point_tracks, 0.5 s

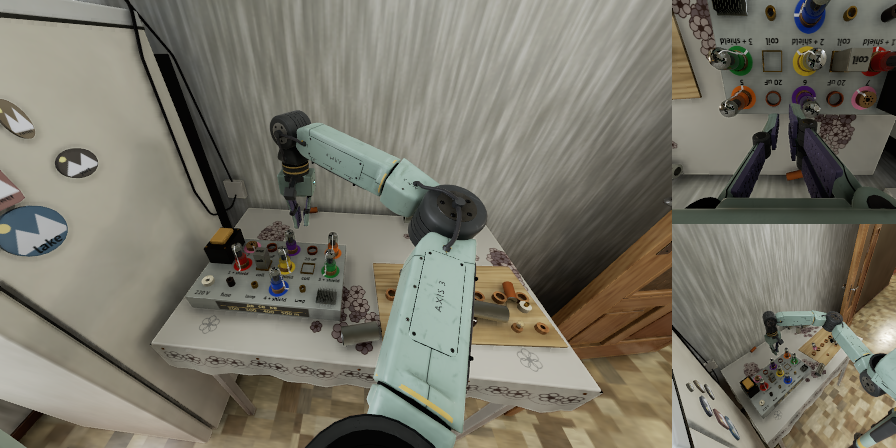R -97 -13 640, 0 79 62, -100 -6 7, 12. Base. Head 20 38. Camera 565, 0 -79 -62
0: (296.5, 180.6, 0.566)
1: (306.5, 218.8, 0.639)
2: (295.5, 218.2, 0.642)
base: (0.000, 0.000, 0.000)
head: (0.350, 0.663)

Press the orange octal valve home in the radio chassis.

0: (327.2, 185.5, 0.567)
1: (333.7, 223.3, 0.640)
2: (322.6, 222.6, 0.642)
